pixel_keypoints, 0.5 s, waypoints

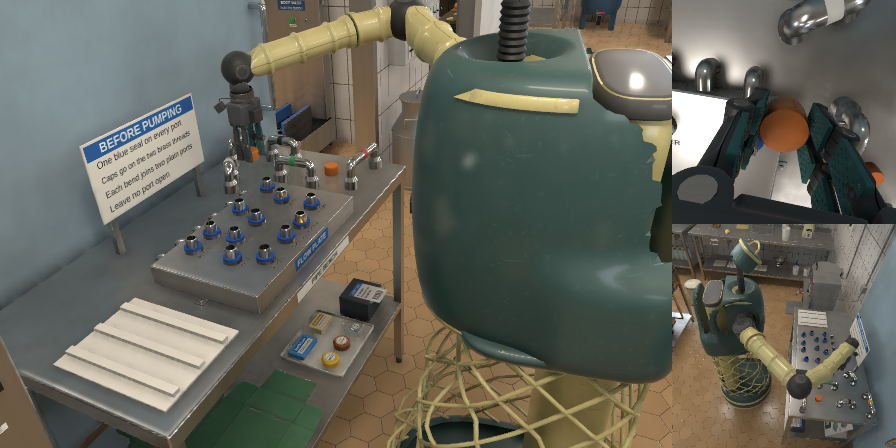R -236 -201 1561, 6 85 52, 54 -47 70, 39. Base. Camera 750, -6 -86 -51

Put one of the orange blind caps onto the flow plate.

R429347442434417442436405444 B500500500
